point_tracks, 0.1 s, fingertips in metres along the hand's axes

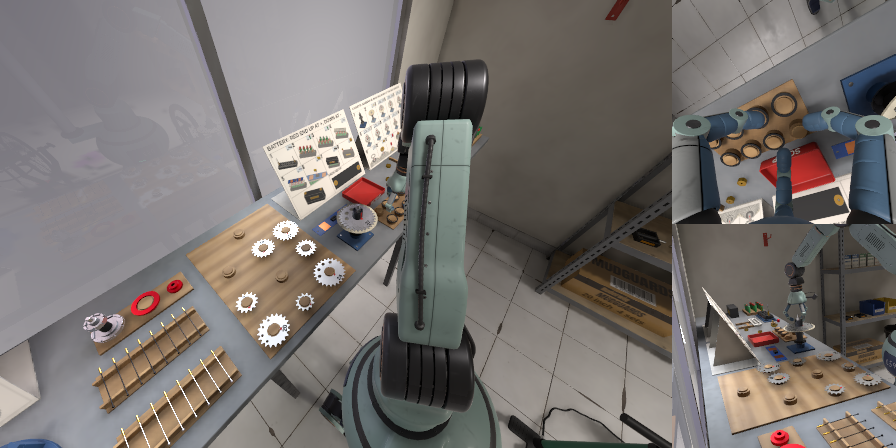R 219 -68 850, 0 67 74, -99 -13 11, 47, tips 0 -32 136, 26 15 133, -27 16 133. Base. Camera 673, 0 -67 -74
0: (401.8, 177.7, 0.762)
1: (404.1, 205.5, 0.847)
2: (385.7, 203.3, 0.854)
3 thumb: (0.000, -0.032, 0.136)
4 index: (0.026, 0.015, 0.133)
5 middle: (-0.027, 0.016, 0.133)
base: (0.000, 0.000, 0.000)

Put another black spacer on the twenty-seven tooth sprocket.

0: (399.6, 185.6, 0.784)
1: (402.2, 211.9, 0.869)
2: (384.1, 209.5, 0.878)
3 thumb: (0.000, -0.032, 0.134)
4 index: (0.027, 0.015, 0.133)
